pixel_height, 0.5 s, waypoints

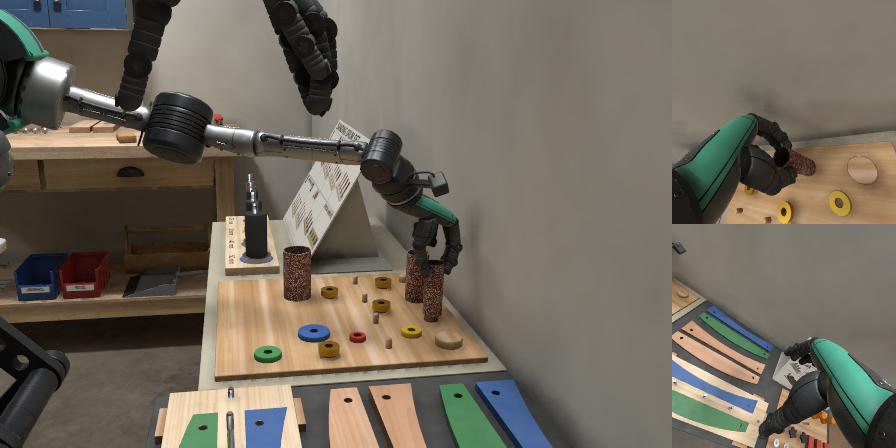R -72 31 418, 0 100 0, 99 0 12, 96, tips 15 -12 123, 21 106 124, 4 106 125, -13 107 122, -28 104 102. L 165 353 985, 2 100 2, -80 2 -59, 26, tips 15 -28 124, 24 -68 125, 7 -69 125, -10 -40 60, -21 -40 54. Base. Camera 445, 0 27 96, 100 -1 0

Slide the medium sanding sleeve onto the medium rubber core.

R222091414t500500500 L406240125500500500485t500491498i499503499m500505499r499498497l500498497 B500500500
